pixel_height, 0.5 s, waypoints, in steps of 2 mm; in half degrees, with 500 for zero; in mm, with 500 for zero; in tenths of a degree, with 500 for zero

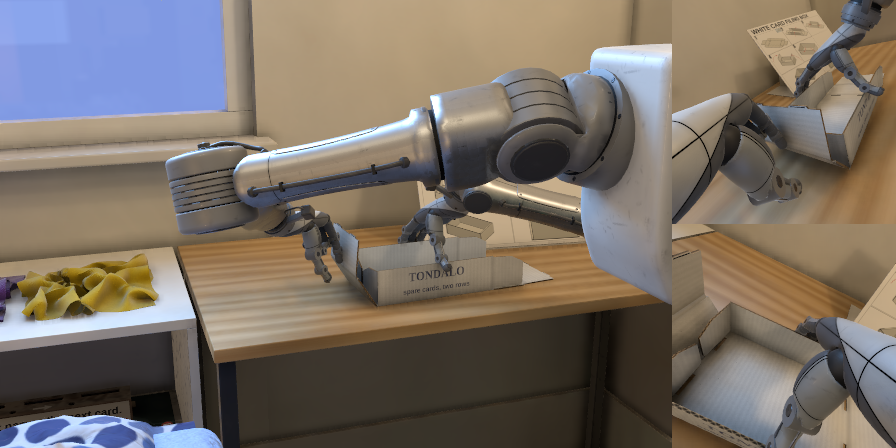R 161 494 1478, -22 96 -16, -33 8 94, 104, tips 6 -35 117, 25 136 119, 6 135 120, -11 137 115. L -12 470 1396, 39 91 13, -33 27 -90, 27, tips 14 -21 134, 16 -80 135, 7 -47 80, -11 -44 71. Base. Camera 1305, 0 27 96, 100 1 0

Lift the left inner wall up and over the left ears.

R420264402502500501500t500506504i501498501m501499500r500499501 L344252426515529528501t500500500i500499499m500500500r500500500 B501501500
